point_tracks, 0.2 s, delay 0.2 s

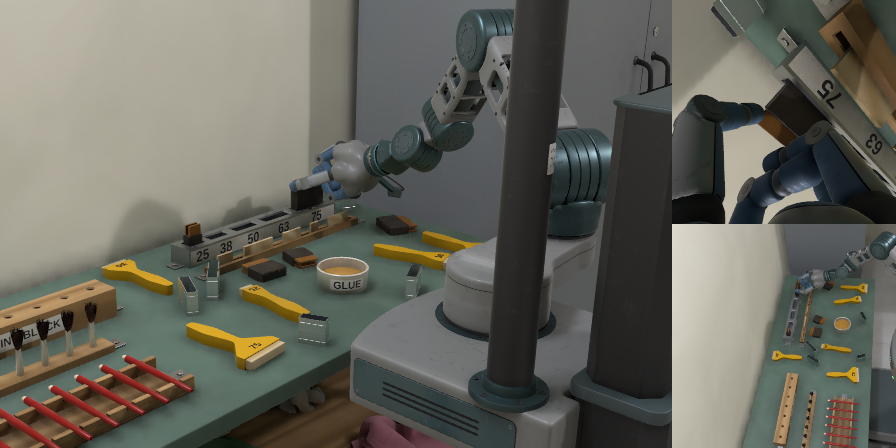R -46 -84 1867, -72 18 67, -63 24 -74, 66, tips 0 -42 156, -15 0 128, 0 43 158, 23 0 97. Base. Camera 615, 2 -95 -33
0: (357.0, 165.8, 1.787)
1: (325.5, 175.2, 1.899)
2: (297.0, 184.3, 1.835)
3: (0.000, -0.042, 0.156)
4: (-0.015, 0.000, 0.128)
5: (0.000, 0.043, 0.158)
6: (0.023, 0.000, 0.097)
base: (0.000, 0.000, 0.000)

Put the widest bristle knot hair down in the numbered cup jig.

0: (356.8, 170.7, 1.790)
1: (323.0, 180.5, 1.897)
2: (299.5, 188.1, 1.844)
3: (0.000, -0.032, 0.153)
4: (-0.018, 0.000, 0.125)
5: (0.000, 0.026, 0.153)
6: (0.024, 0.000, 0.098)
